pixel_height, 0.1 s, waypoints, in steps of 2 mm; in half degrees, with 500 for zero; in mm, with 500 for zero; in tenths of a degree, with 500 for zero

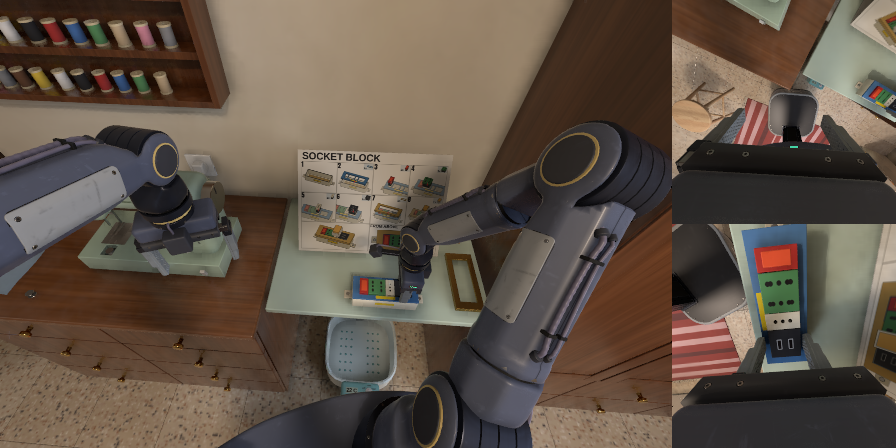R 177 702 383, 0 100 0, 8 0 100, 53. L -240 453 303, 0 100 0, 96 0 28, 110. Base. Camera 1548, 0 76 65, 100 -1 0

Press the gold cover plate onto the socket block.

R405283432500499500500 L199258547500500500500 B500500500
